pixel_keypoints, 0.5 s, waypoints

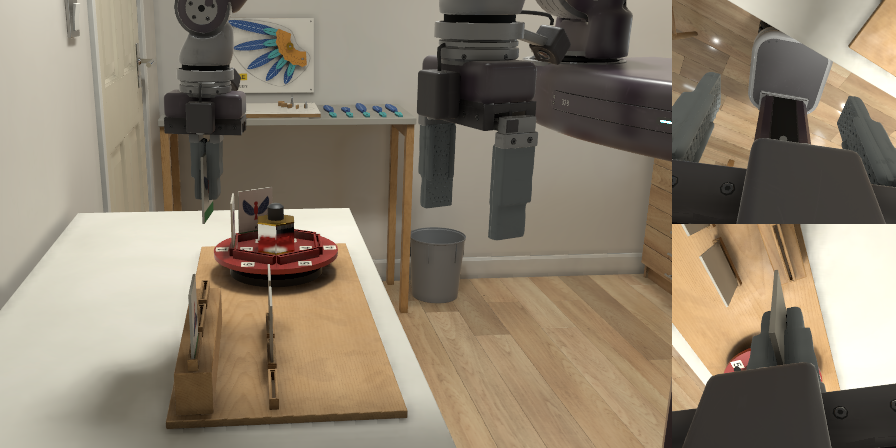R -165 -46 1003, -2 96 27, -100 -3 2, 6. L 112 -14 657, 0 96 28, -41 -26 87, 94. Base. Camera 444, 1 -96 -28

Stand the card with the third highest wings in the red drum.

R414203586415337576406333588 L639257501596451500672499500 B500500500
